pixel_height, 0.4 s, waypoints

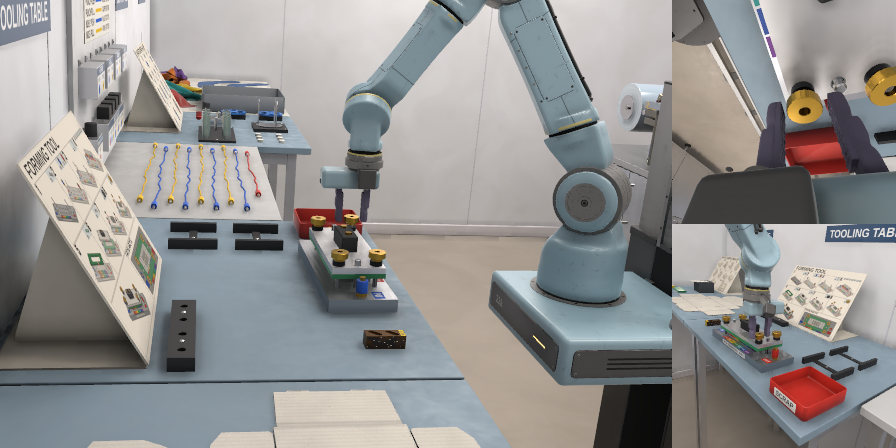R 72 388 1431, 1 100 0, -99 1 -14, 35. Base. Camera 480, 2 27 96, 100 -7 0

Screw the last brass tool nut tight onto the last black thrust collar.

R354212092500396501500 B500500500
